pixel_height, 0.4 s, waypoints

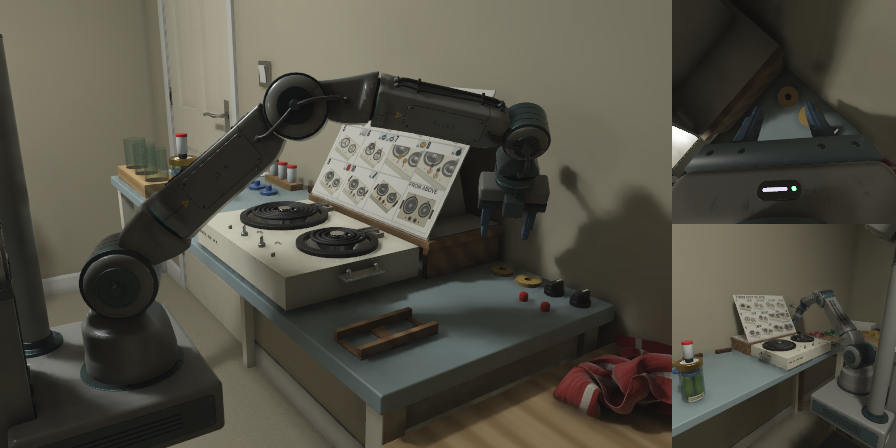R 309 315 991, 8 87 48, 98 2 -19, 60. Base. Camera 412, 0 29 96, 100 0 0

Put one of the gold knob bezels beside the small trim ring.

R502254035500503499500
